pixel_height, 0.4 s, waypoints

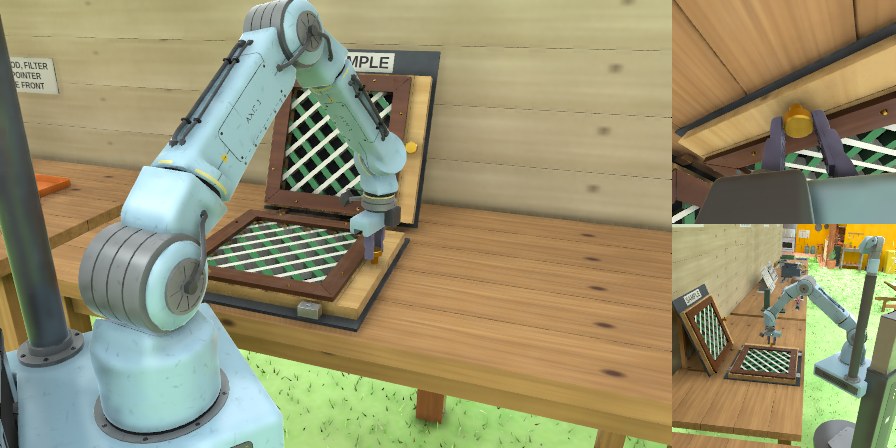R 86 462 1020, 1 100 -1, -56 0 -83, 28. Base. Camera 524, 0 37 93, 100 0 0

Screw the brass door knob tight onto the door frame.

R381249061501607500472 B500500500
